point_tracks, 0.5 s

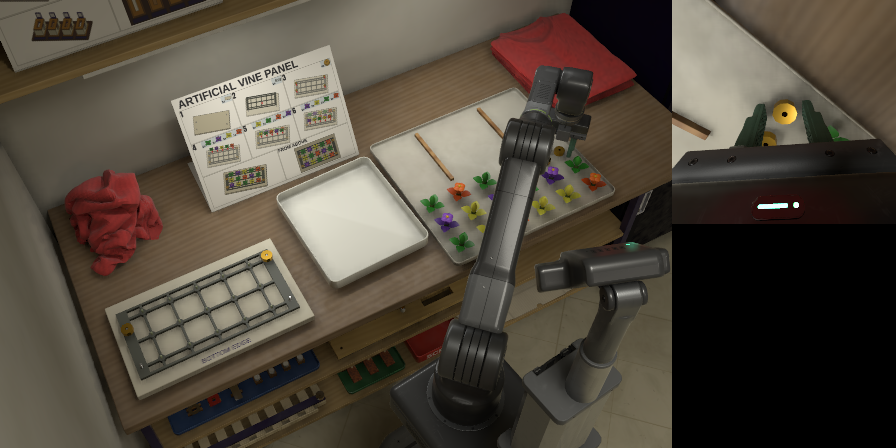R 582 -194 2013, 5 61 79, 94 24 -25, 42. Base. Camera 1520, -5 -61 -79
0: (566.8, 115.7, 1.918)
1: (546.3, 146.2, 2.021)
2: (570.3, 151.4, 2.005)
base: (0.000, 0.000, 0.000)

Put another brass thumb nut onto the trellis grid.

0: (567.2, 115.4, 1.918)
1: (550.8, 146.9, 2.018)
2: (566.3, 150.3, 2.008)
